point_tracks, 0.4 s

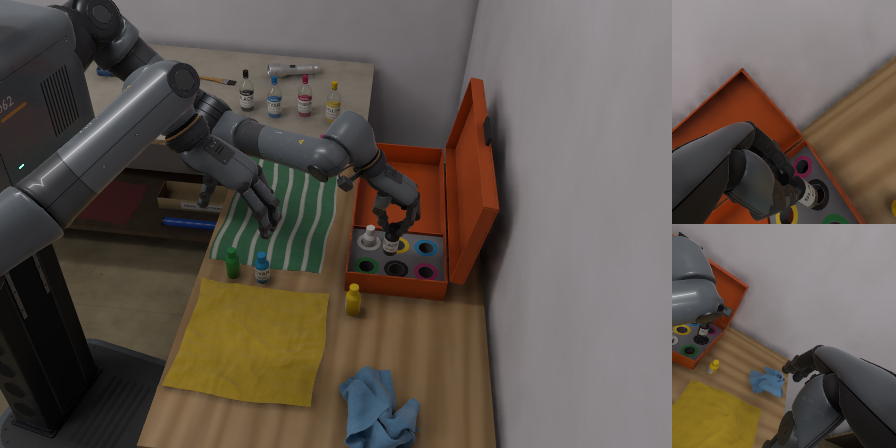R -152 -23 1010, -4 74 67, 95 24 -21, 96, tips 17 -13 122, 29 106 124, 6 107 125, -18 107 121. L 115 4 1287, -5 73 68, -99 -11 4, 10, tips 17 -33 124, 25 -60 125, 6 -59 124, -14 -43 56. Base. Camera 1027, 4 -74 -67
0: (232.0, 145.0, 0.929)
1: (203.4, 199.5, 1.022)
2: (271.8, 217.0, 0.998)
3: (0.017, -0.013, 0.122)
4: (0.029, 0.106, 0.124)
5: (0.006, 0.107, 0.125)
6: (-0.018, 0.107, 0.121)
10: (400.1, 178.1, 1.205)
11: (385.2, 224.3, 1.287)
12: (400.4, 226.0, 1.286)
13: (0.017, -0.033, 0.124)
14: (0.025, -0.060, 0.125)
15: (0.006, -0.059, 0.124)
16: (-0.014, -0.043, 0.056)
base: (0.000, 0.000, 0.000)

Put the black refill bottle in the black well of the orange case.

0: (232.0, 145.0, 0.929)
1: (203.3, 199.5, 1.022)
2: (271.8, 217.0, 0.998)
10: (407.5, 189.2, 1.227)
11: (395.4, 234.4, 1.309)
12: (405.3, 235.5, 1.308)
13: (0.019, -0.046, 0.120)
14: (0.024, -0.050, 0.122)
15: (0.006, -0.054, 0.122)
16: (-0.013, -0.042, 0.056)
